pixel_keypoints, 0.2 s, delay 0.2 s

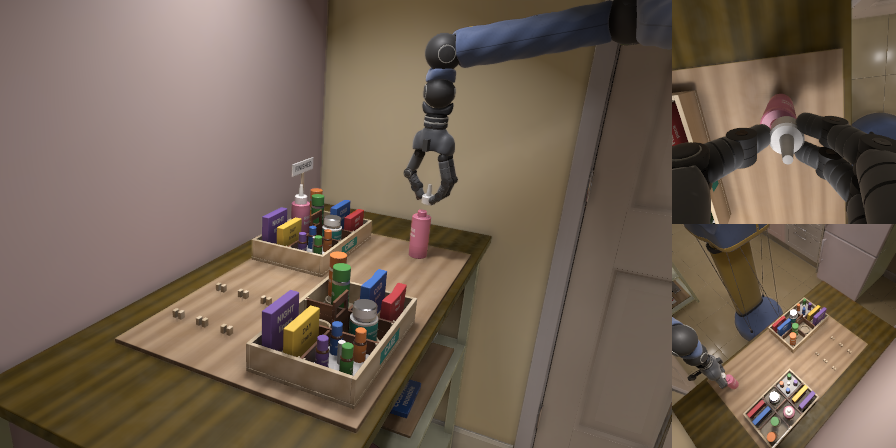R 244 -79 1401, -5 94 34, 80 24 -55, 21, tips 0 -23 175, 15 20 177, -15 21 177. Base. Camera 568, 5 -94 -34

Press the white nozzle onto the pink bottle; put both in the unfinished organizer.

R590395500582460497590463503t500534483i500473488m500472488 B500500499
